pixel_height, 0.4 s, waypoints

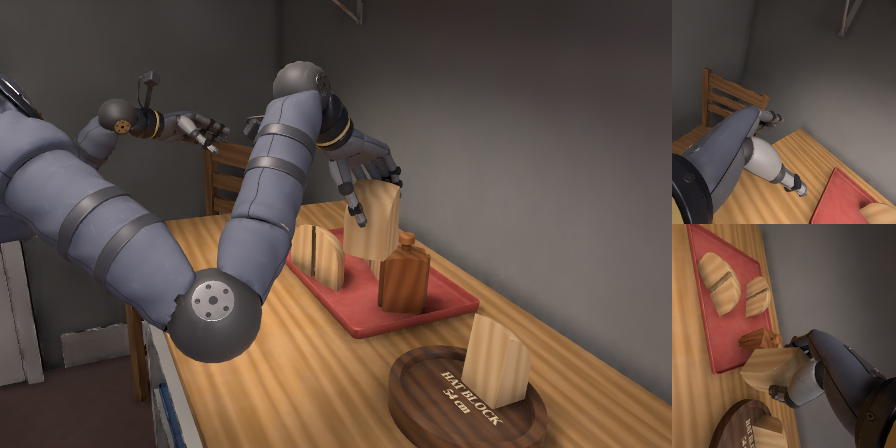R 59 282 801, 36 92 -15, 40 0 92, 44, tips 16 18 124, 21 77 125, 4 76 125, -12 75 121, -27 73 109. L -253 283 1250, 88 48 5, -2 15 -99, 96, tips 15 12 123, 21 -106 124, 4 -106 125, -13 -107 122, -28 -104 102. Base. Camera 502, 1 35 93, 100 -4 0

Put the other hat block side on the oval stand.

R414248219499550499485t501536488i500478495m500488497r500495499l500499500 L218139220500500500500 B500500500
